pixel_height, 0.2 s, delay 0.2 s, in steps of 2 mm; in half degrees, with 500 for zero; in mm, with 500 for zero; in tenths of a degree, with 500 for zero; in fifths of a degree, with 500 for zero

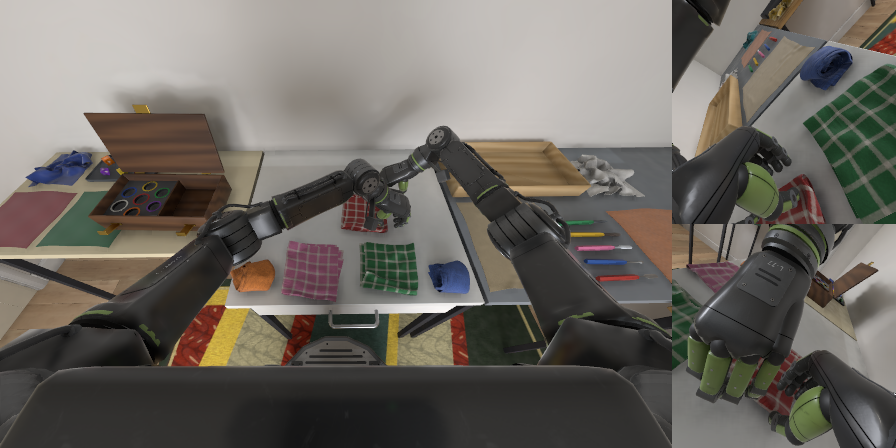R 163 543 470, -3 100 -7, -100 -3 0, 28, tips 15 26 124, 21 69 126, 4 68 125, -13 68 122, -28 70 109. L 157 544 382, -2 99 16, -100 -2 0, 29, tips 15 -25 124, 21 -69 125, 4 -69 125, -13 -68 122, -27 -71 110. Base. Head 0 55. Camera 1361, 0 82 57, 100 0 0

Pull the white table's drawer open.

R390192424500500497501t500500500i500500500m500500500r501500501l500500500 L392216424500500498501t500501501i500500500m501499500r500500500l500500500 B500500500 E499500
